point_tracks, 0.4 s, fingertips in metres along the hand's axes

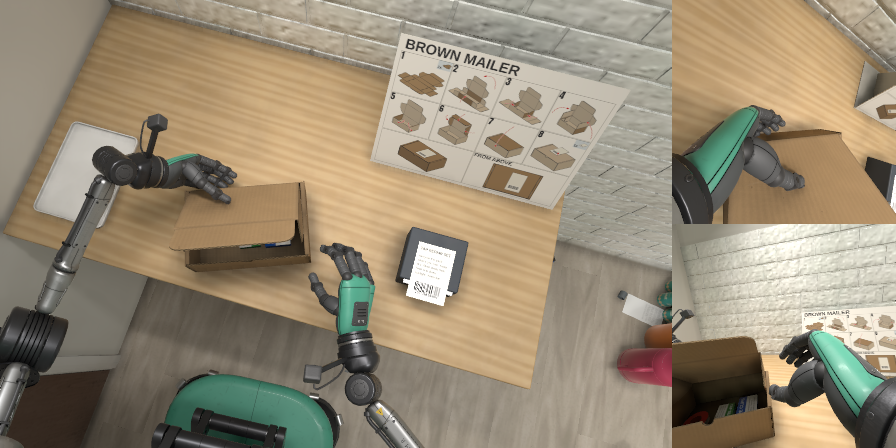R -26 74 853, -53 -51 67, 42 -85 -32, 44, tips 15 18 125, 21 77 126, 4 76 125, -12 77 122, -28 79 109. L -221 -76 969, 81 46 37, 9 52 -85, 85, tips 15 3 124, 21 -97 126, 4 -97 126, -12 -97 121, -28 -97 106. Base. Camera 1874, 0 -25 -97
0: (358.2, 306.6, 0.772)
1: (313.2, 278.7, 0.863)
2: (327.7, 249.2, 0.842)
3 thumb: (0.015, 0.018, 0.125)
4 index: (0.021, 0.077, 0.126)
5 middle: (0.004, 0.076, 0.125)
6 ring: (-0.012, 0.077, 0.122)
7 little: (-0.028, 0.079, 0.109)
10: (170.9, 155.6, 0.925)
11: (223.5, 198.0, 0.924)
12: (228.8, 174.4, 1.014)
13 thumb: (0.015, 0.003, 0.124)
14 index: (0.021, -0.097, 0.126)
15 middle: (0.004, -0.097, 0.126)
16 ring: (-0.012, -0.097, 0.121)
17 little: (-0.028, -0.097, 0.106)
base: (0.000, 0.000, 0.000)

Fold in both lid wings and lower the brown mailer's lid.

0: (306.4, 308.9, 0.713)
1: (277.7, 278.5, 0.819)
2: (279.5, 247.6, 0.786)
10: (170.9, 155.7, 0.925)
11: (223.5, 198.0, 0.925)
12: (228.8, 174.6, 1.014)
13 thumb: (0.013, 0.003, 0.124)
17 little: (-0.028, -0.098, 0.106)
